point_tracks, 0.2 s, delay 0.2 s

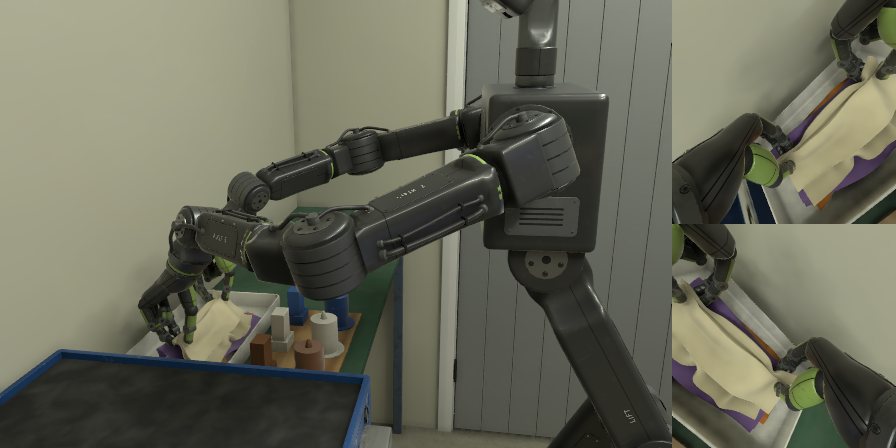R -235 145 1227, 19 94 27, -98 18 6, 9, tips 15 37 123, 24 61 126, 8 61 125, -10 41 59, -21 40 53. L -269 195 1054, 17 96 23, 91 -7 -41, 12, tips 15 -33 124, 25 -59 126, 7 -60 125, -10 -42 59, -21 -40 54. Base. Camera 532, -2 -96 -28
0: (203.8, 239.4, 1.194)
1: (225.5, 294.0, 1.226)
2: (211.4, 296.5, 1.228)
3: (0.015, 0.037, 0.123)
4: (0.024, 0.061, 0.126)
5: (0.008, 0.061, 0.125)
6: (-0.010, 0.041, 0.059)
7: (-0.021, 0.040, 0.053)
10: (163.3, 270.3, 1.027)
11: (187.0, 335.6, 1.048)
12: (172.2, 335.4, 1.061)
13: (0.015, -0.033, 0.124)
14: (0.025, -0.059, 0.126)
15: (0.007, -0.060, 0.125)
16: (-0.010, -0.042, 0.059)
17: (-0.021, -0.040, 0.054)
base: (0.000, 0.000, 0.000)

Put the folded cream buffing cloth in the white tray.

0: (205.1, 237.2, 1.194)
1: (235.8, 291.1, 1.225)
2: (198.2, 296.0, 1.229)
3: (0.015, 0.011, 0.124)
4: (0.024, 0.082, 0.125)
5: (0.006, 0.083, 0.125)
6: (-0.010, 0.040, 0.066)
7: (-0.021, 0.039, 0.058)
10: (163.6, 267.8, 1.025)
11: (196.0, 334.3, 1.038)
12: (159.4, 332.2, 1.069)
13: (0.015, -0.011, 0.125)
14: (0.024, -0.083, 0.125)
15: (0.006, -0.082, 0.125)
16: (-0.010, -0.040, 0.066)
17: (-0.021, -0.040, 0.059)
